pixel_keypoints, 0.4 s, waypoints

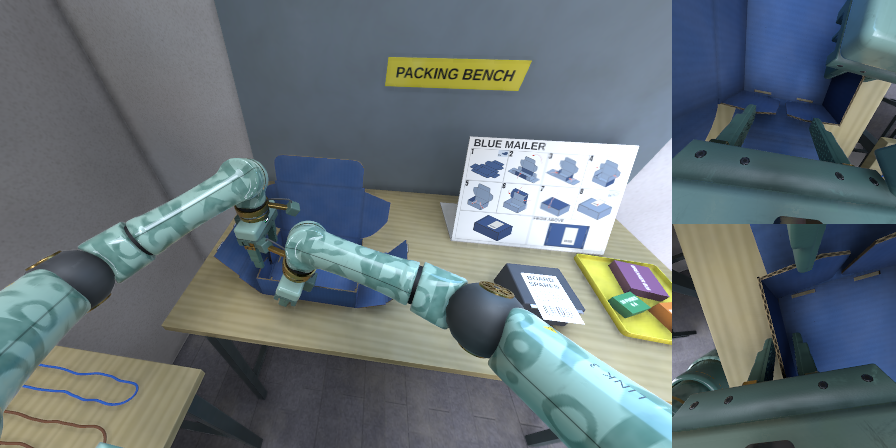R -120 172 592, -33 64 69, 20 -67 72, 25. L -174 64 613, 1 72 69, -20 68 -71, 76. Base. Head 9 43. Camera 1407, 0 -73 -68

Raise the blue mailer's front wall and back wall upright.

R475530380458591395464566400 L420487515422565507438519516 B500500500
